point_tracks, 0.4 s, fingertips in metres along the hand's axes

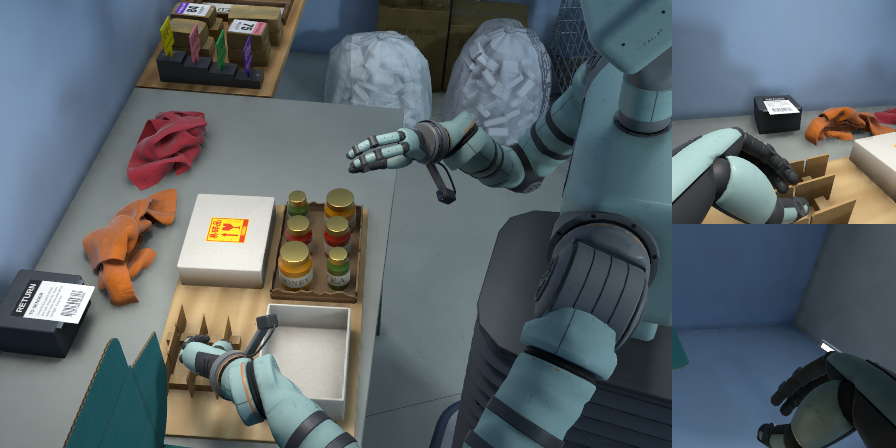R 29 -83 1044, -94 33 -10, 1 -26 -96, 19, tips 13 24 104, 18 55 105, 4 55 106. L -182 178 1122, 6 -6 100, 100 5 -5, 15, tips 13 -26 104, 18 -53 105, 4 -53 105. Base. Camera 1037, -1 -70 -72
0: (436.5, 135.2, 1.057)
1: (355.7, 167.5, 1.063)
2: (356.8, 157.9, 1.026)
3 thumb: (0.013, 0.024, 0.104)
4 index: (0.018, 0.055, 0.105)
5 middle: (0.004, 0.055, 0.106)
10: (193.0, 362.7, 1.003)
11: (224.2, 343.3, 1.122)
12: (201.2, 341.9, 1.123)
13 thumb: (0.013, -0.026, 0.104)
14 index: (0.018, -0.053, 0.105)
15 middle: (0.004, -0.053, 0.105)
base: (0.000, 0.000, 0.000)

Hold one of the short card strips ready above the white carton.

0: (436.5, 135.2, 1.057)
1: (355.7, 167.6, 1.063)
2: (356.8, 158.0, 1.026)
3 thumb: (0.012, 0.023, 0.105)
10: (197.7, 380.2, 1.033)
11: (227.6, 359.5, 1.152)
12: (205.2, 358.0, 1.153)
13 thumb: (0.013, -0.026, 0.105)
15 middle: (0.004, -0.054, 0.105)
